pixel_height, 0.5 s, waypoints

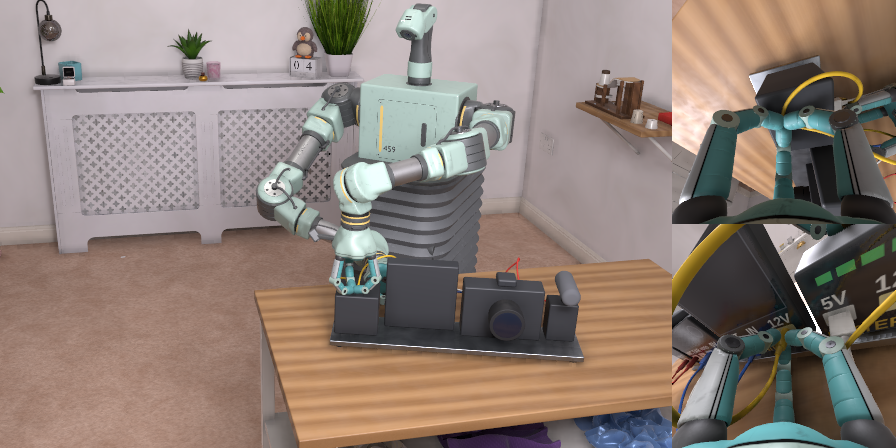R 150 803 1596, 22 10 -97, -48 88 -2, 7, tips 0 -13 146, 9 5 145, -10 6 145. L 50 749 1526, -1 100 -1, -17 1 99, 0, tips 0 8 132, 6 -4 132, -7 -4 132. Base. Camera 854, 1 36 93, 100 -2 0

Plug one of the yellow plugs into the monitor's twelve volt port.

R395299051500500500497t500517491i480488486m522488485 L352288114501500499501t500488492i484510487m516509487 B500500500
